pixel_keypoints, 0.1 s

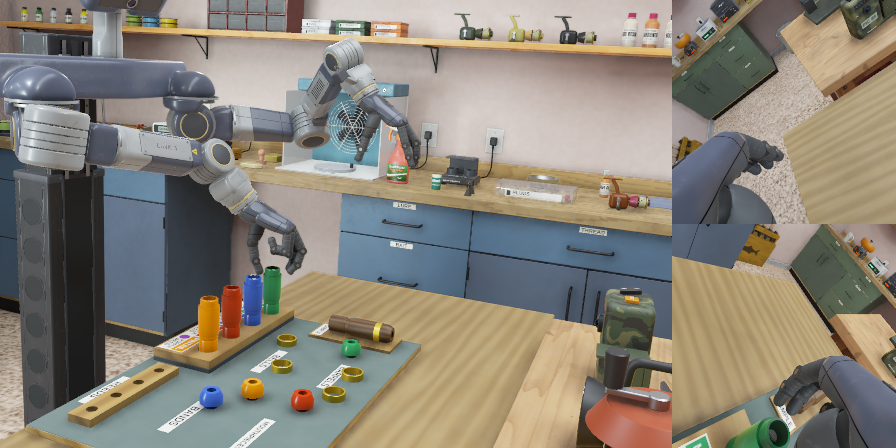R -116 82 1389, 1 98 20, 98 -5 19, 43, tips 15 17 124, 24 75 125, 6 75 125, -10 40 64, -21 39 58. L 106 -139 1559, -6 97 22, -95 -13 30, 96, tips 15 12 123, 21 -106 124, 4 -106 125, -13 -107 122, -28 -104 102. Base. Camera 511, 6 -97 -22

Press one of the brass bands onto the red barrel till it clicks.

R438461494422556494458552495t500499500i500502500m500502500r500500502l501500502 L552317500 B500500500
